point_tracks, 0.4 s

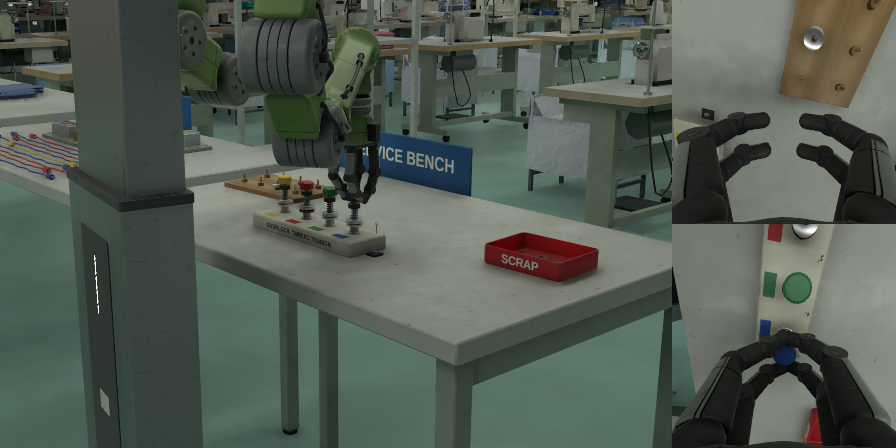R 33 -53 1743, 0 97 25, 64 -19 75, 0, tips 20 -2 144, 18 6 147, -18 6 147, -18 -1 144. L -71 -149 2082, 1 97 25, 58 -21 79, 28, tips 18 22 130, 18 -22 131, -18 -21 130, -18 22 130. Base. Camera 1313, 0 -97 -25
0: (353.5, 128.0, 1.713)
1: (349.7, 194.7, 1.736)
2: (356.6, 192.8, 1.751)
3: (0.020, -0.002, 0.144)
4: (0.018, 0.006, 0.147)
5: (-0.018, 0.006, 0.147)
6: (-0.018, -0.001, 0.144)
10: (301.5, 98.8, 2.052)
11: (309.1, 152.5, 2.101)
12: (295.7, 155.9, 2.063)
13: (0.018, 0.022, 0.130)
14: (0.018, -0.022, 0.131)
15: (-0.018, -0.021, 0.130)
16: (-0.018, 0.022, 0.130)
base: (0.000, 0.000, 0.000)

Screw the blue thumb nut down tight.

0: (353.0, 127.6, 1.714)
1: (346.4, 194.4, 1.736)
2: (359.1, 192.1, 1.753)
3: (0.019, -0.015, 0.147)
4: (0.018, 0.015, 0.146)
5: (-0.018, 0.015, 0.146)
6: (-0.018, -0.015, 0.146)
10: (301.4, 98.9, 2.052)
11: (309.0, 152.7, 2.102)
12: (295.5, 156.1, 2.063)
13: (0.018, 0.023, 0.131)
